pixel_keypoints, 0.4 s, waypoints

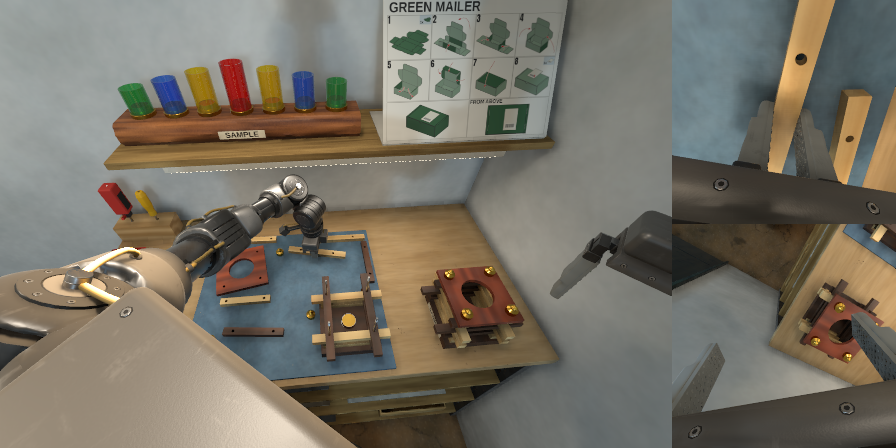R 319 107 307, 0 70 72, -73 -49 47, 110. L -70 92 932, 2 61 79, 13 -79 60, 19. Base. Head 32 46. Camera 763, 0 -70 -72

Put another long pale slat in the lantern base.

R877543495857705497718590497 L471527387476542409475554420 B500500500
